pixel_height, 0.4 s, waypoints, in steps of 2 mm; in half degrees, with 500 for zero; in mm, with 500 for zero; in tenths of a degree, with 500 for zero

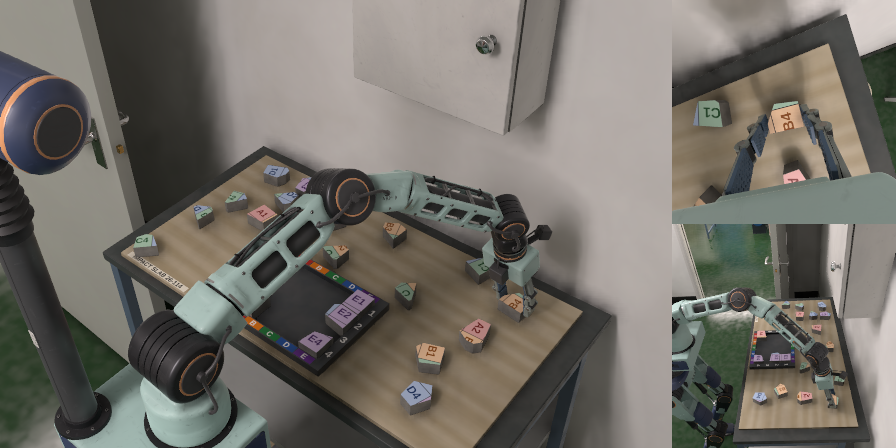R 339 1221 1170, 19 96 19, 70 0 -71, 55. Base. Camera 2094, -2 65 76, 100 3 0

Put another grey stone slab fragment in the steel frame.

R514292446500500500494 B500500500
